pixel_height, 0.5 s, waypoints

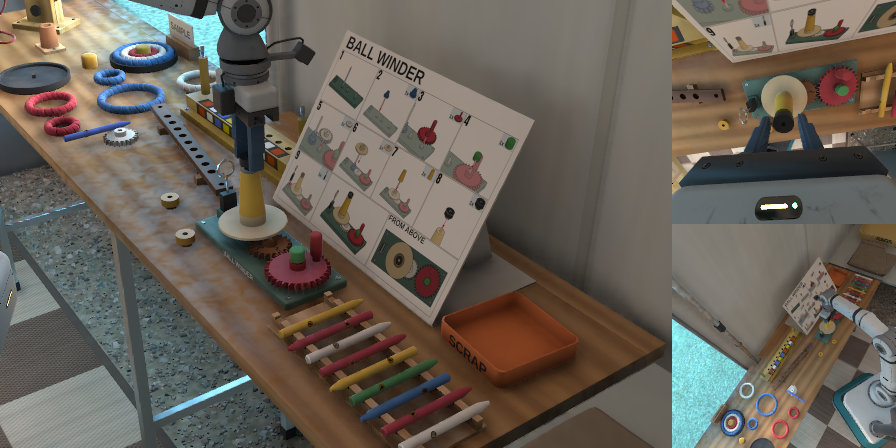R -128 591 1183, -2 100 1, 49 1 -87, 39. Base. Camera 745, 0 51 86, 100 0 0

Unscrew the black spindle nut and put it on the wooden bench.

R248155154500501500487 B500500500
